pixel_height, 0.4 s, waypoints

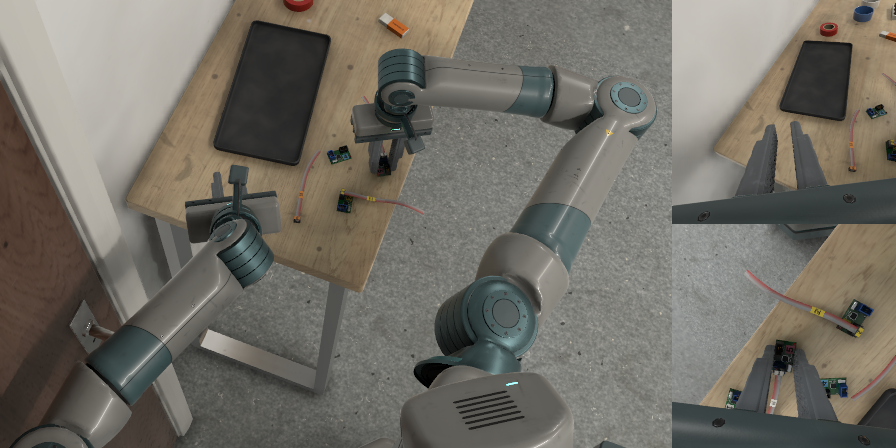R 168 1289 761, 1 100 0, -99 1 -17, 24. L -95 1148 637, -13 63 76, 98 0 17, 18. Camera 1313, 6 89 44, 100 -7 0

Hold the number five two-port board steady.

R381168012500500500476 L227179166
